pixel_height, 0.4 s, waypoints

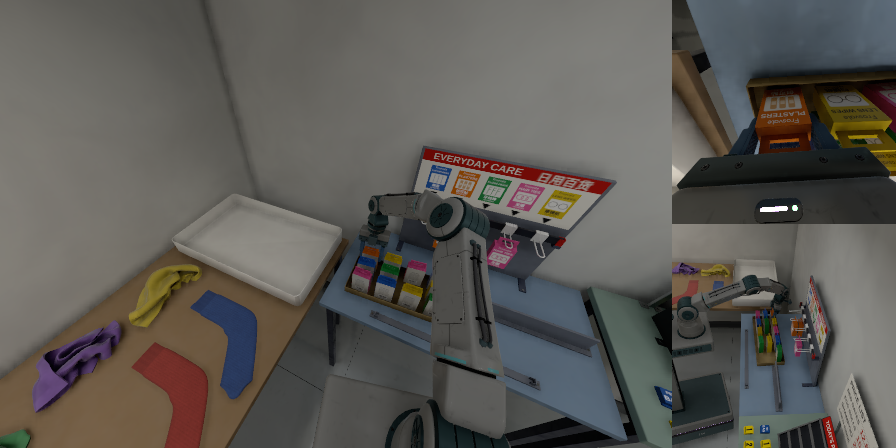R 139 735 612, -9 97 -23, 94 0 -35, 65. Base. Camera 817, 0 68 74, 100 0 0

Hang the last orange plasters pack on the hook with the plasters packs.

R374232208500542500496 B500500500
